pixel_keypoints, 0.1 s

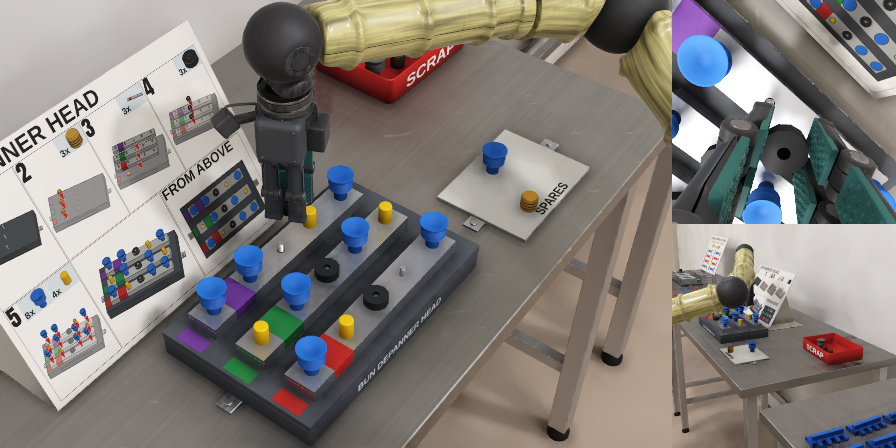R -58 -33 1292, 0 71 70, 20 -69 70, 27. Base. Camera 1871, 0 -71 -70

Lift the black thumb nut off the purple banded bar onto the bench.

R480312523475437525488412518 B500500500
